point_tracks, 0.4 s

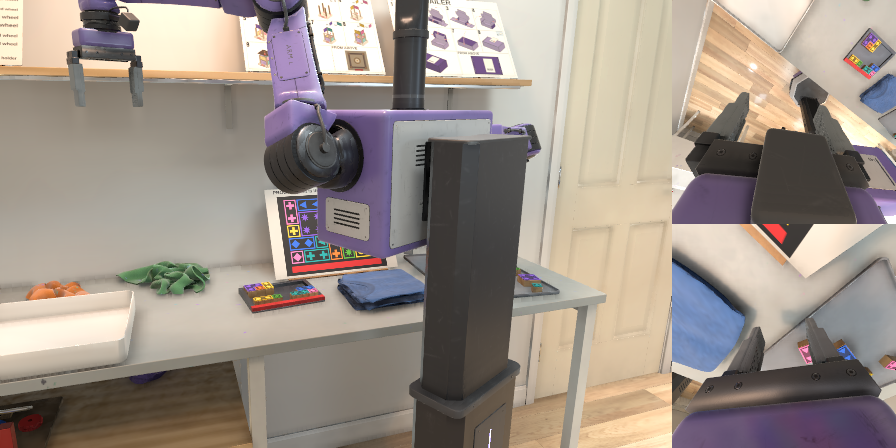R 241 76 1563, -1 97 23, 36 -21 91, 58. L -429 -235 919, 0 97 23, 72 -16 67, 94. Base. Camera 526, 0 -97 -23
0: (411.5, 210.3, 1.535)
1: (407.1, 249.9, 1.527)
2: (412.4, 243.6, 1.598)
10: (101.9, 32.0, 0.891)
11: (138.7, 99.7, 0.957)
12: (76.3, 98.9, 0.880)
base: (0.000, 0.000, 0.000)

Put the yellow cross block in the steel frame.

0: (444.7, 207.3, 1.583)
1: (438.4, 245.4, 1.578)
2: (446.8, 240.1, 1.642)
